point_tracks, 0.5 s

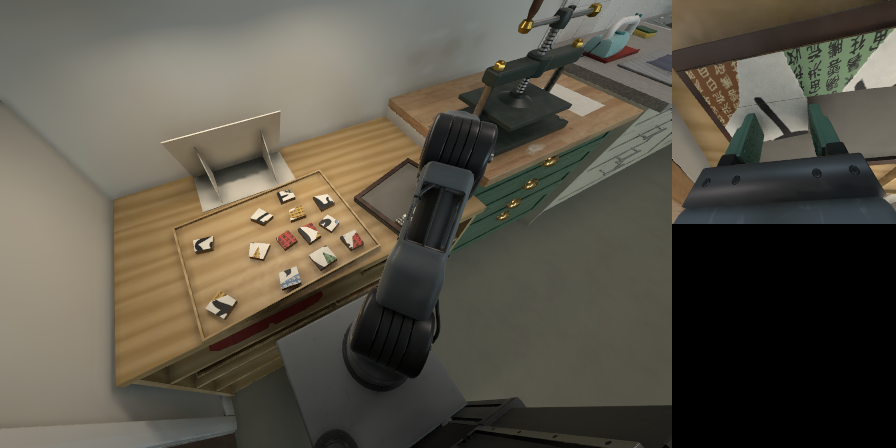R 307 -129 863, 0 59 81, -73 56 -40, 57. Base. Head -27 54. Camera 666, 0 -59 -81
0: (438.0, 156.2, 0.766)
1: (433.0, 179.0, 0.879)
2: (419.6, 190.4, 0.848)
base: (0.000, 0.000, 0.000)
head: (-0.476, 0.943)

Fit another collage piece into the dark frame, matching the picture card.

0: (424.6, 159.6, 0.723)
1: (415.9, 179.9, 0.844)
2: (411.9, 198.9, 0.796)
base: (0.000, 0.000, 0.001)
